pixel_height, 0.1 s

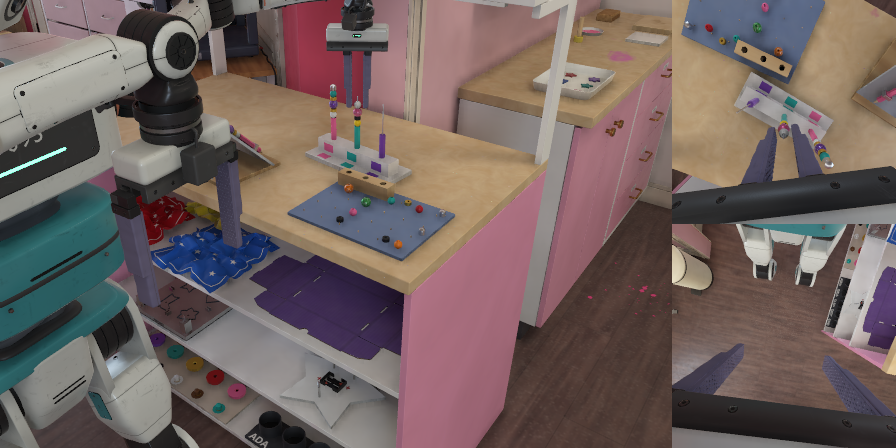R -175 430 613, 0 100 0, 55 0 84, 128. L 42 506 1345, 0 100 0, -100 0 9, 25. Base. Camera 665, -1 52 85, 100 1 0

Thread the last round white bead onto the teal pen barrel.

R192262235 L357100159500500500501
